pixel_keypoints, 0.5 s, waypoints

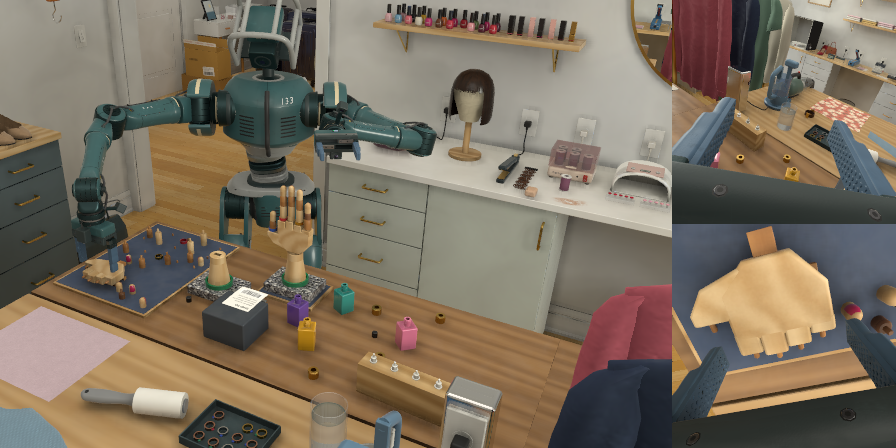R -633 101 1730, -3 90 44, 89 23 -40, 101. L 10 -173 1633, 11 48 -87, -99 3 -11, 80. Base. Camera 960, 3 -89 -45

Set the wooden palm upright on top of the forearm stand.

R259510508249561507281577508 L498370500 B500500500
